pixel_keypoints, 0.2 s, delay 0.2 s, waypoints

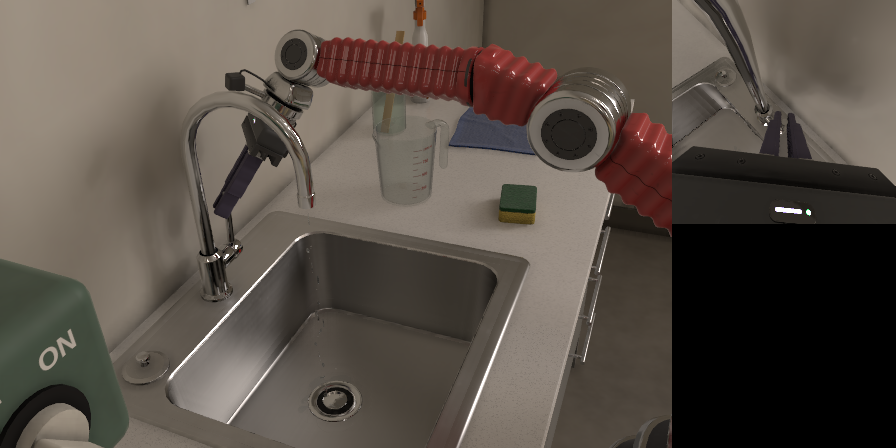R -183 -28 1099, -51 80 30, -22 -47 86, 11. Camera 1581, -7 -85 -52

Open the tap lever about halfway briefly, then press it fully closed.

R420378508386475509385467500
